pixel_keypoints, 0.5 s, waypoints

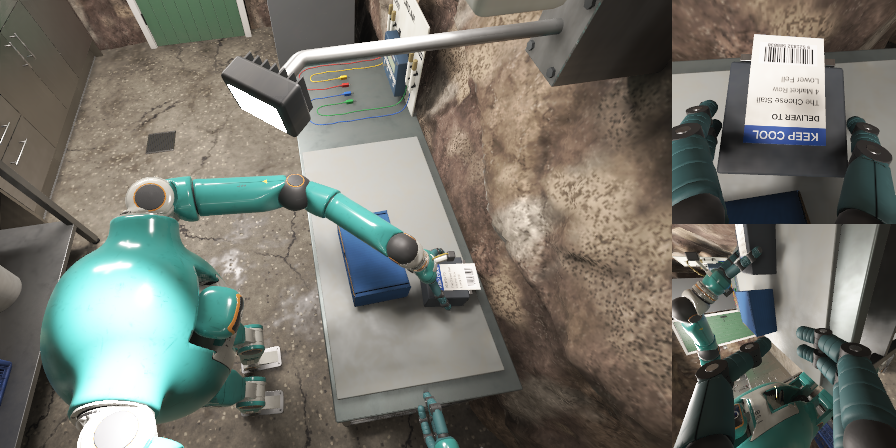R 199 393 767, -11 -47 87, 10 87 48, 28, tips 0 -23 145, 12 22 147, -12 22 147. L 295 151 982, 60 40 69, 2 86 -51, 126, tips 0 80 143, 12 -79 144, -12 -79 144. Base. Camera 1005, -3 -51 -86

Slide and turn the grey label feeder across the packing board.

R612854500590757498590779502t500500500i500501500m500500500 L586558501608613505601548495t500481507i500522505m500522506 B500499500
